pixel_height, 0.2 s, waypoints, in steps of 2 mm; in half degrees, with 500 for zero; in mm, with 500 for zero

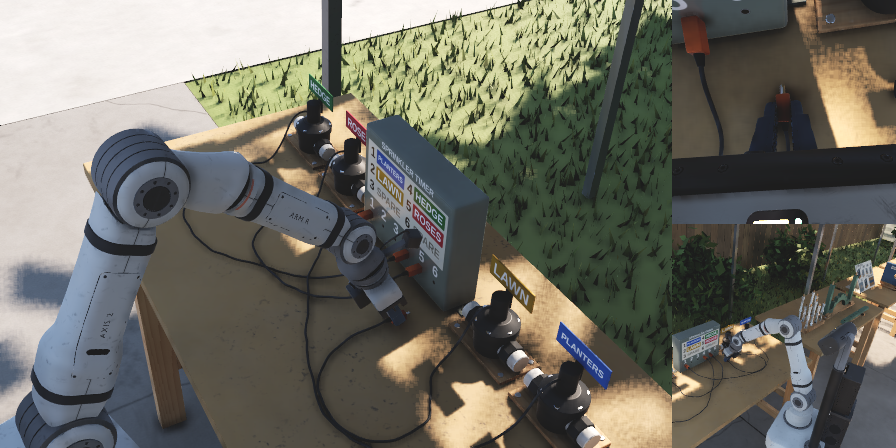R 103 1028 1037, 37 91 17, 42 0 -91, 13. Camera 1905, 0 63 78, 100 0 0

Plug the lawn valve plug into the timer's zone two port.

R391290457500499500487
